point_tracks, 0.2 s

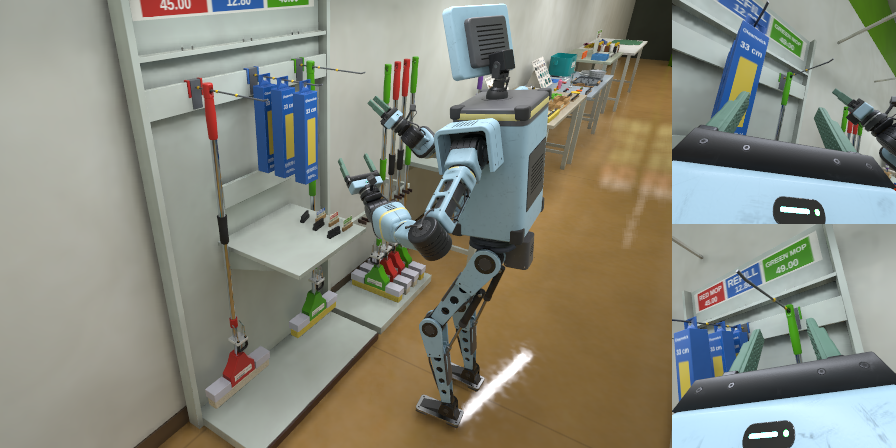R 150 -486 1915, -74 -67 -3, 36 -43 82, 60. L 62 -224 1690, -37 -86 34, 89 -22 40, 92. Base. Camera 961, 0 -89 -46
0: (395.2, 120.9, 1.918)
1: (369.8, 102.7, 1.882)
2: (375.9, 98.1, 1.948)
10: (366.3, 187.7, 1.649)
11: (366.6, 156.4, 1.712)
12: (338.7, 161.7, 1.667)
base: (0.000, 0.000, 0.000)

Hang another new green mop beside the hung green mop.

0: (395.1, 120.9, 1.917)
1: (369.8, 102.6, 1.881)
2: (375.8, 98.1, 1.947)
10: (366.3, 187.9, 1.648)
11: (366.6, 156.4, 1.711)
12: (338.7, 161.8, 1.666)
base: (-0.002, -0.020, 0.002)
